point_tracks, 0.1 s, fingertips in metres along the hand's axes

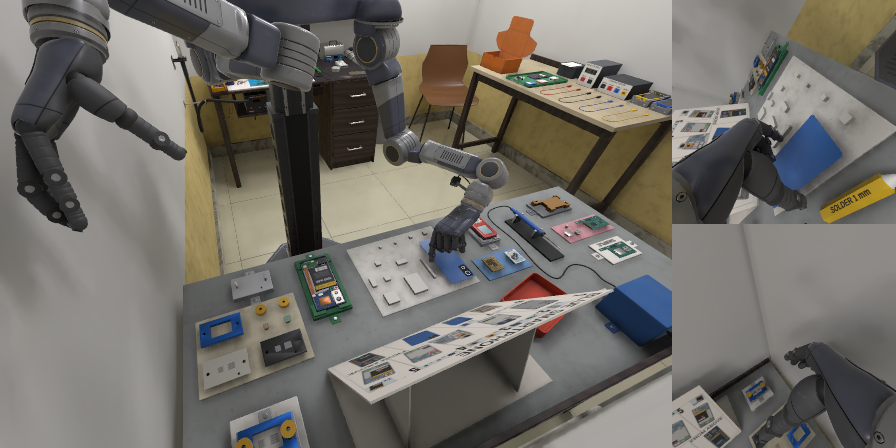R -217 -45 315, 53 75 40, -55 67 -50, 96, tips 15 -12 123, 21 106 124, 4 106 125, -13 107 122, -28 104 102. L 306 81 831, 10 91 40, 93 -22 28, 59, tips 15 4 125, 15 -97 126, 6 -43 74, -10 -40 66, -21 -39 59. Base. Camera 654, 1 -73 -68
0: (18.0, 71.4, 0.267)
1: (173.2, 150.2, 0.344)
2: (72.7, 216.7, 0.286)
3 thumb: (0.015, -0.012, 0.123)
4 index: (0.021, 0.106, 0.124)
5 middle: (0.004, 0.106, 0.125)
6 ring: (-0.013, 0.107, 0.122)
7 little: (-0.028, 0.104, 0.102)
10: (448.4, 212.3, 0.783)
11: (457.7, 249.0, 0.843)
12: (434.0, 256.1, 0.820)
13 thumb: (0.015, 0.004, 0.125)
14 index: (0.015, -0.097, 0.126)
15 middle: (0.006, -0.043, 0.074)
16 ring: (-0.010, -0.040, 0.066)
17 little: (-0.021, -0.039, 0.059)
base: (0.000, 0.000, 0.000)

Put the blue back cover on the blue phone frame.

0: (17.9, 71.6, 0.267)
1: (173.2, 150.3, 0.344)
2: (72.7, 216.8, 0.286)
10: (448.2, 212.8, 0.784)
11: (457.6, 249.4, 0.843)
12: (433.8, 256.6, 0.821)
14 index: (0.016, -0.097, 0.126)
15 middle: (0.006, -0.044, 0.075)
16 ring: (-0.010, -0.041, 0.066)
17 little: (-0.021, -0.039, 0.060)
